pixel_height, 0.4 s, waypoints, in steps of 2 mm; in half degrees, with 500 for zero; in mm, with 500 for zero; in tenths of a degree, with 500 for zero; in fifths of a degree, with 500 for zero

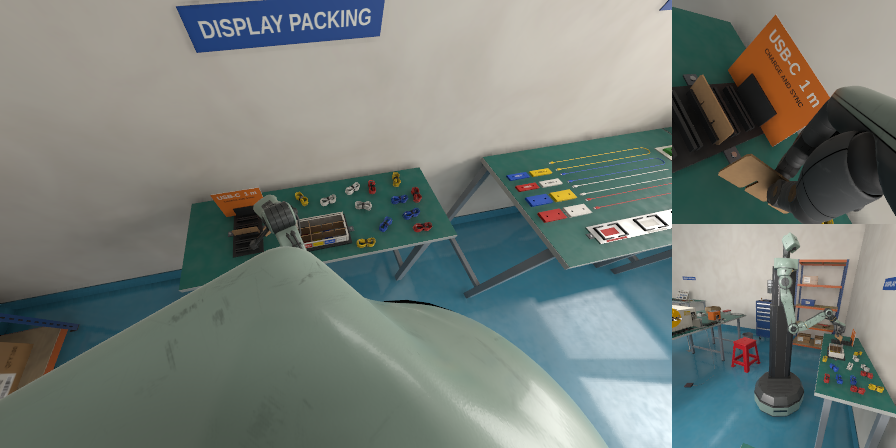R -226 697 432, 5 98 17, -64 -10 76, 0, tips 19 49 148, 22 64 150, 8 54 76, -14 52 68. Base. Head 56 59. Camera 1597, 0 85 52, 100 0 0

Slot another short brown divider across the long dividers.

R300218454501447505500t502517494i503483493m500500500r500500500 B500500500 E500500
